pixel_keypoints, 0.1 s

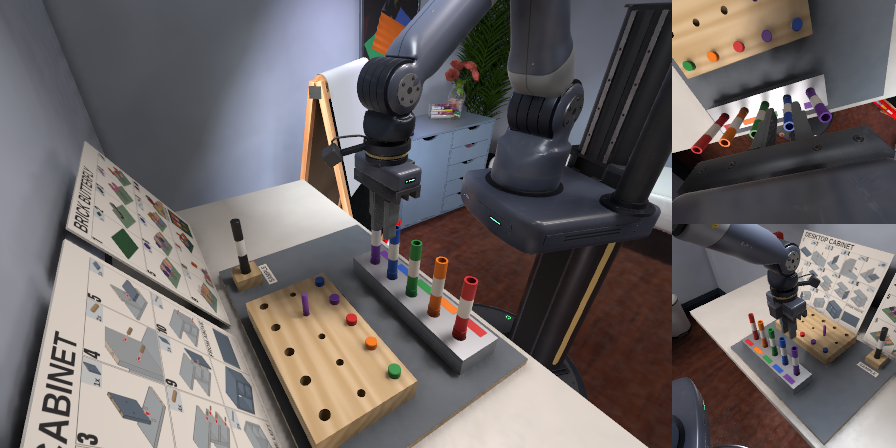R 80 5 572, 3 85 52, -50 -44 75, 24. Base. Camera 471, -3 -85 -52

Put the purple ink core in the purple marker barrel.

R524424475532533477516515478 B500500500
